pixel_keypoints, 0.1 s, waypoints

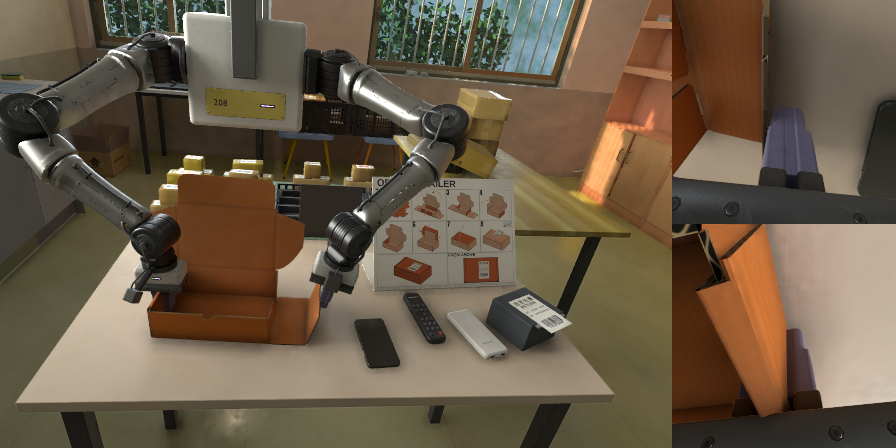R -383 178 915, -9 89 45, -100 -7 -6, 8. L -26 168 917, -31 84 45, 95 32 5, 0. Base. Camera 1436, 9 -89 -45

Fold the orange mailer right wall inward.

R324551504335618504326618505 L499556516486621513475615510 B500500500
